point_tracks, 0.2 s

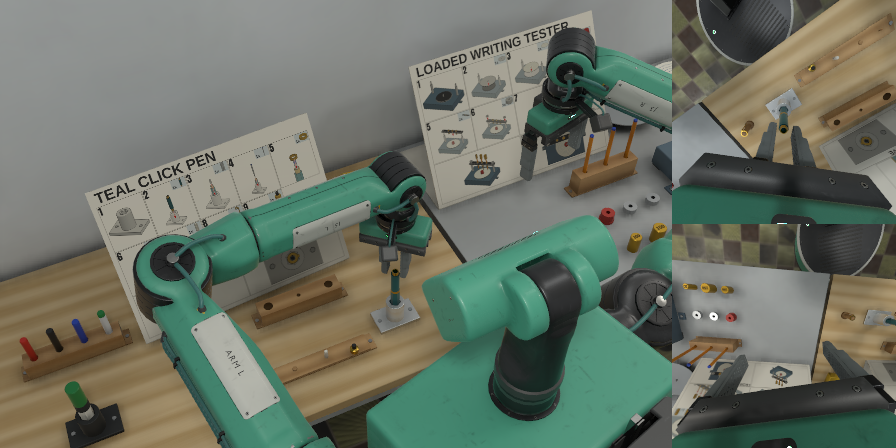R 373 -117 1380, 5 67 74, -79 48 -38, 110. L 101 74 1365, 5 67 74, -94 -22 25, 22. Camera 2035, -5 -67 -74
0: (560.8, 101.5, 1.292)
1: (575.1, 139.1, 1.405)
2: (523.7, 172.8, 1.356)
10: (394.7, 219.1, 1.276)
11: (382.4, 263.4, 1.370)
12: (405.9, 269.1, 1.360)

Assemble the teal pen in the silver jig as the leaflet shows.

0: (560.9, 101.6, 1.291)
1: (575.2, 139.1, 1.405)
2: (523.7, 172.9, 1.356)
10: (381.8, 221.9, 1.259)
11: (369.8, 267.5, 1.352)
12: (394.2, 271.1, 1.344)
